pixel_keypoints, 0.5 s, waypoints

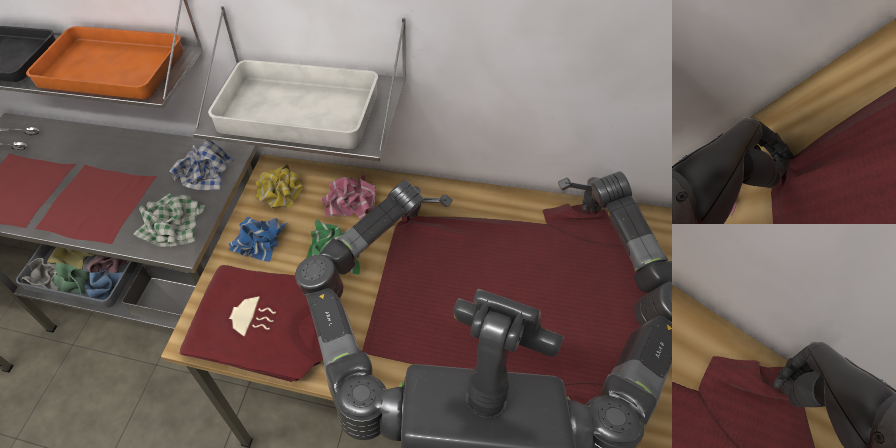R 688 -43 1561, 10 62 78, 32 -76 56, 0, tips 14 59 116, 22 48 123, 4 49 123, -12 57 122, -28 58 109. L 220 -25 1637, 10 62 78, -13 78 -61, 0, tips 12 -49 120, 21 -55 126, 4 -58 126, -12 -49 122, -28 -51 109. Base. Camera 1293, -10 -62 -78

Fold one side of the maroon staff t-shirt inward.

R761429496750481493750466500t499471509i502515502m499512503r500505500l500506500 L576445501575491501576483501t508477487i498520491m501512495r500500500 B500500500
